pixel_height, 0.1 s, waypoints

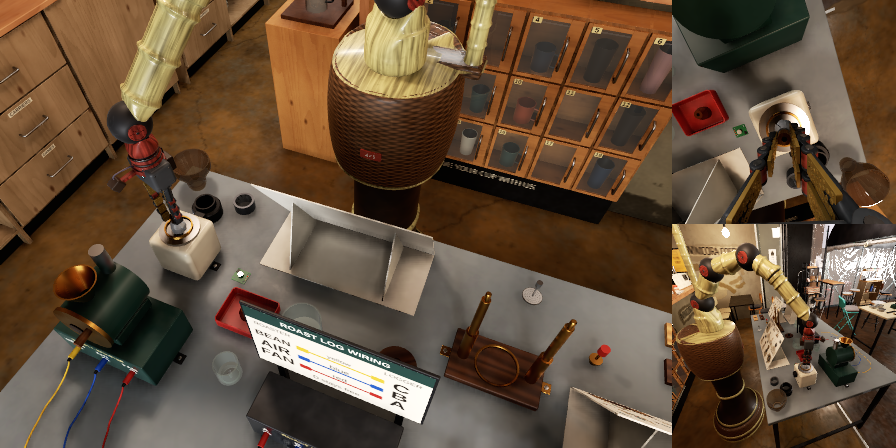R -407 876 738, 1 100 0, -75 0 67, 19. Camera 1062, -2 78 62, 100 2 0

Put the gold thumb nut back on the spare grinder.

R172213185501499500509
